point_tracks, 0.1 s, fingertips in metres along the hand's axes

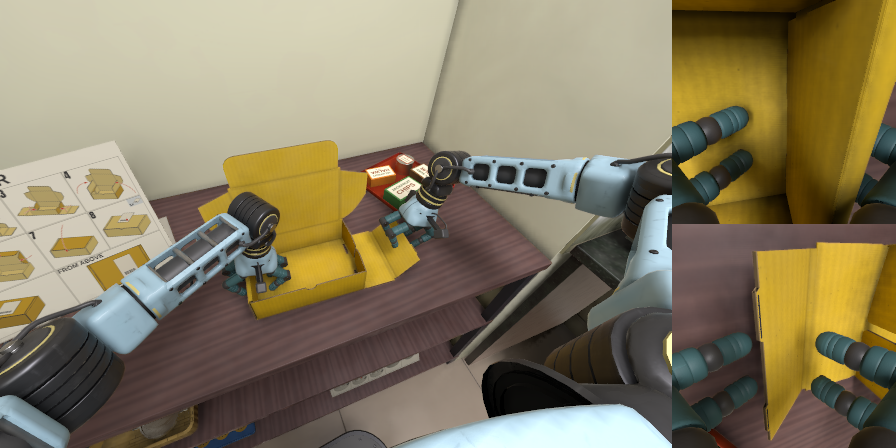R 154 45 694, -33 71 62, -89 -3 -45, 40, tips 19 -28 112, 19 28 112, -19 28 112, -19 -28 113. L -181 141 645, -17 70 69, -94 10 -33, 46, tips 19 31 115, 19 -31 115, -19 -31 115, -19 31 115. Base. Camera 576, 0 -68 -73
0: (423.0, 204.8, 0.619)
1: (406.7, 241.3, 0.707)
2: (387.6, 241.4, 0.680)
3 thumb: (0.019, -0.028, 0.112)
4 index: (0.019, 0.028, 0.112)
5 middle: (-0.019, 0.028, 0.112)
6 ring: (-0.019, -0.028, 0.113)
10: (254.8, 251.2, 0.562)
11: (241.2, 286.7, 0.634)
12: (270.9, 281.9, 0.656)
13 thumb: (0.019, 0.031, 0.115)
14 index: (0.019, -0.031, 0.115)
15 middle: (-0.019, -0.031, 0.115)
16 ring: (-0.019, 0.031, 0.115)
base: (0.000, 0.000, 0.000)

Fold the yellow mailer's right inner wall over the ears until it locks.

0: (415.5, 210.8, 0.631)
1: (396.5, 246.6, 0.715)
2: (378.2, 245.3, 0.685)
6 ring: (-0.019, -0.027, 0.113)
10: (258.6, 254.5, 0.574)
11: (240.3, 289.9, 0.642)
12: (274.8, 284.6, 0.669)
14 index: (0.019, -0.054, 0.119)
15 middle: (-0.019, -0.051, 0.119)
16 ring: (-0.019, 0.032, 0.115)
